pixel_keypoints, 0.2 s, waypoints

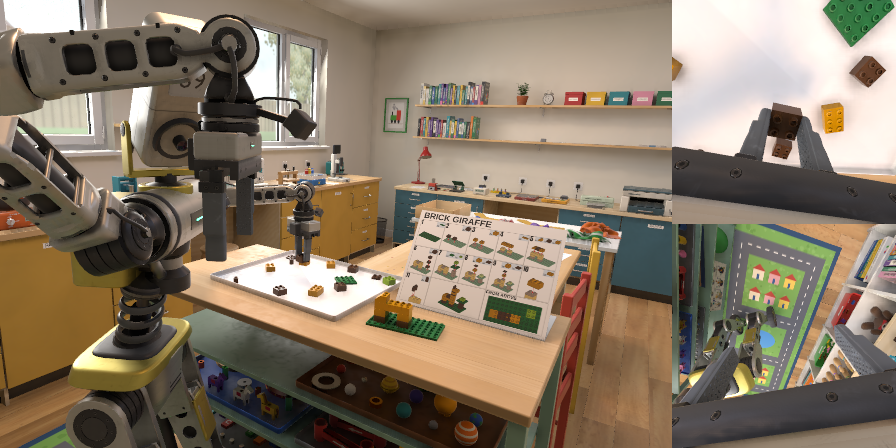R -123 15 532, -4 98 21, -5 21 -98, 110. L -107 103 1452, -4 98 22, 69 18 -70, 31. Base. Camera 514, 4 -98 -21

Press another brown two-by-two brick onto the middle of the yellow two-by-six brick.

R395363500 L476490476477547482473544470
